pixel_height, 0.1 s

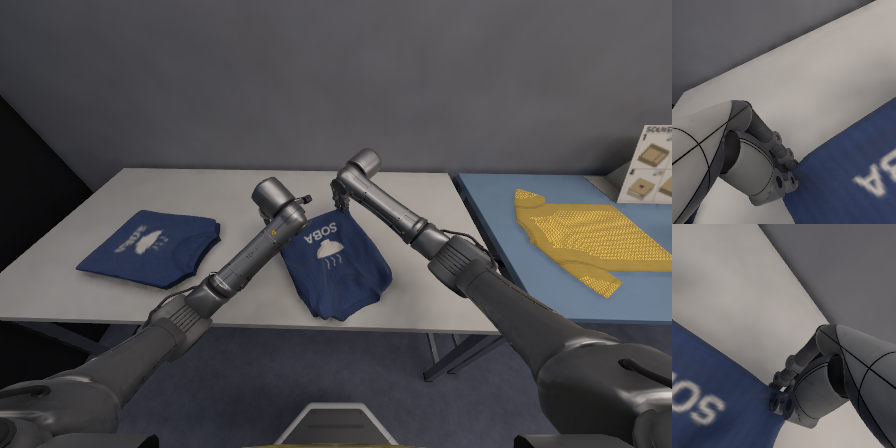R 18 563 621, 5 100 -8, -50 9 86, 1, tips 16 37 134, 26 52 135, 4 55 136, -11 52 131. L -179 564 509, 4 100 -7, 50 -8 -86, 2, tips 16 -34 134, 24 -52 135, 8 -53 136, -11 -51 131. Base. Head 0 46. Camera 645, 0 72 69, 100 0 0

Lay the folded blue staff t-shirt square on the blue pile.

R335205082500493501499t503530488i494484492m501488494r500500501 L276231081500493501498t504470488i496516492m497511494r500500500 B500500500 E500500
